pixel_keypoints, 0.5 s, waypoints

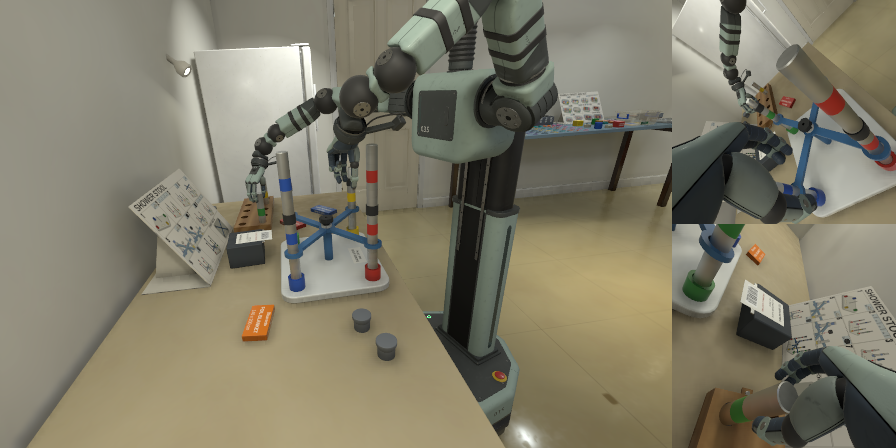R -294 -101 1242, 6 92 40, -38 39 -84, 42, tips 13 12 104, 20 67 105, 5 66 105, -8 34 56. L 26 -96 724, 7 92 40, 41 34 -85, 45, tips 13 -10 104, 20 -69 105, 5 -68 105, -8 -33 55. Base. Camera 521, -5 -92 -40

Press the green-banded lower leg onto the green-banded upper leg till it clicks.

R418414501425458489421462512t500512500i500490500m500489500r500500500 L507351500516438504505430496t500500500i500500500r500500500 B500500500
